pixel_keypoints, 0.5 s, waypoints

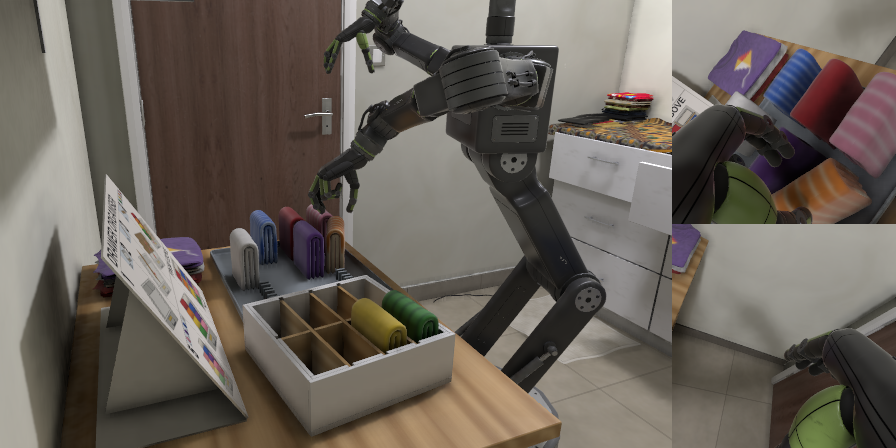R 39 -426 1445, 0 95 32, -100 2 -7, 96, tips 15 -12 123, 21 106 124, 4 106 125, -13 107 122, -28 104 102. L 0 -38 1178, -1 95 33, 100 1 -1, 46, tips 15 -16 124, 23 -77 125, 6 -77 125, -10 -41 66, -22 -39 59. Base. Camera 488, 0 -95 -32

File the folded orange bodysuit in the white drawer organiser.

R513198500 L499421510515498509483498510t500503500i500497500m500498500r500500500l500500500 B500500500
